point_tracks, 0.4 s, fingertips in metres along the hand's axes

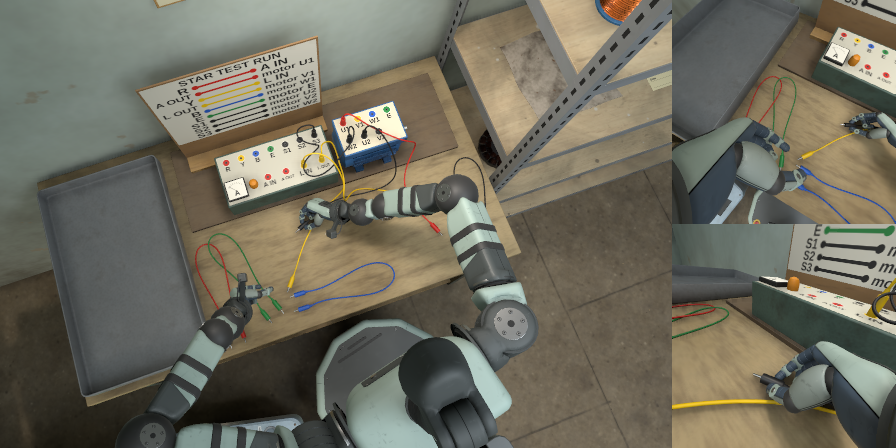R -87 -1 1480, -48 56 67, -63 -76 18, 1, tips 15 30 103, 14 49 104, 6 37 54, -8 34 49. L -174 153 1258, 67 -18 72, 73 4 -68, 18, tips 12 -18 104, 13 -61 105, 6 -36 62, -8 -34 55. Base. Camera 2268, 0 -24 -97
0: (324.1, 197.3, 1.400)
1: (306.3, 225.5, 1.479)
2: (301.8, 219.9, 1.482)
3 thumb: (0.015, 0.030, 0.103)
4 index: (0.014, 0.049, 0.104)
5 middle: (0.006, 0.037, 0.054)
6 ring: (-0.008, 0.034, 0.049)
10: (220.3, 302.1, 1.172)
11: (267.2, 288.4, 1.245)
12: (257.1, 286.5, 1.271)
13 thumb: (0.012, -0.018, 0.104)
14 index: (0.013, -0.061, 0.105)
15 middle: (0.006, -0.036, 0.062)
16 ring: (-0.008, -0.034, 0.055)
base: (0.000, 0.000, 0.000)

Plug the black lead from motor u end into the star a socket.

0: (328.5, 202.0, 1.360)
1: (310.0, 230.7, 1.439)
2: (305.5, 225.2, 1.442)
3 thumb: (0.013, 0.035, 0.101)
4 index: (0.014, 0.044, 0.102)
5 middle: (0.006, 0.038, 0.053)
6 ring: (-0.008, 0.035, 0.048)
10: (220.3, 302.0, 1.172)
11: (267.2, 288.3, 1.245)
12: (257.1, 286.4, 1.271)
16 ring: (-0.008, -0.033, 0.055)
